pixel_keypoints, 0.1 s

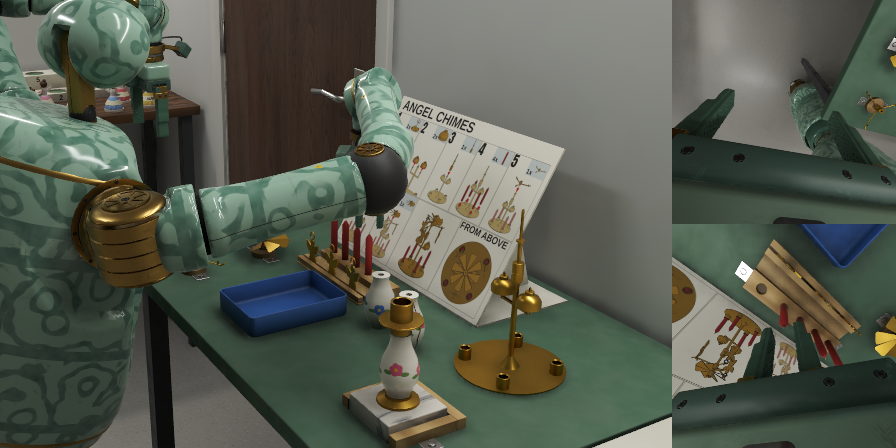R 56 -7 1528, -1 94 35, -99 -5 10, 23. L -355 -192 1757, -1 94 35, 54 30 -79, 110. Base. Camera 636, 1 -94 -35

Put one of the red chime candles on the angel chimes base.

R534404504545508504519506504 L311256500 B500500500
